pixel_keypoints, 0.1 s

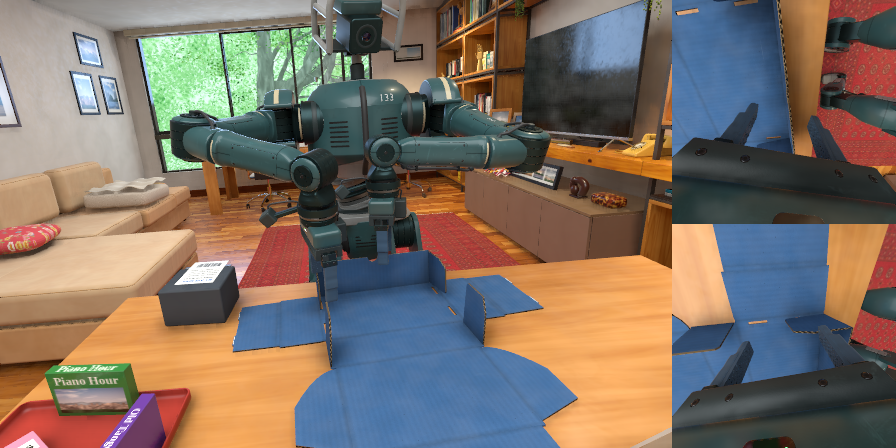R -23 103 700, 6 91 41, -30 -38 88, 92. L 103 58 795, 6 96 28, 22 -29 93, 70. Base. Camera 377, -7 -96 -29

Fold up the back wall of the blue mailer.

R482499509495612503479564510 L548485502552555502548582503 B500500500
